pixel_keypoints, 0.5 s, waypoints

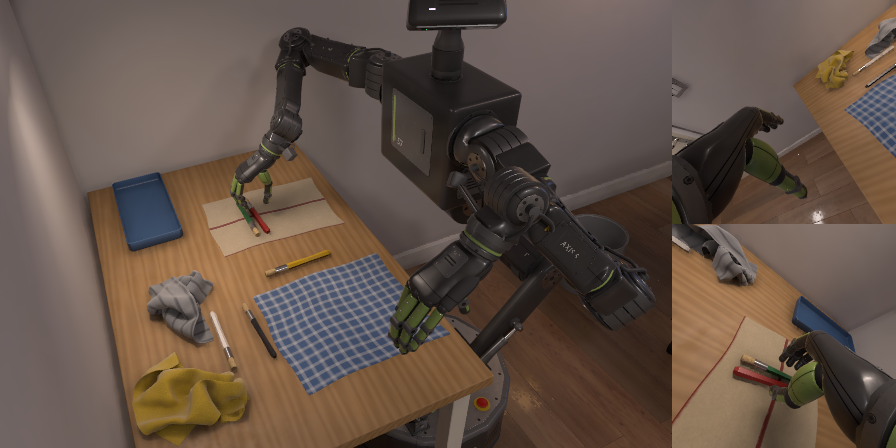R -212 -59 1452, 3 80 60, -95 21 -24, 40, tips 15 19 125, 21 74 125, 4 74 125, -13 75 121, -28 77 109. L 138 141 809, 4 80 61, 91 -28 31, 96, tips 15 12 123, 21 -106 124, 4 -106 125, -13 -107 122, -28 -104 102. Base. Camera 1672, -4 -80 -60

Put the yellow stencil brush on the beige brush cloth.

R427422448446486441420481461t500500500i500500500m500500500r500500500l500500500 L599551499 B500500500
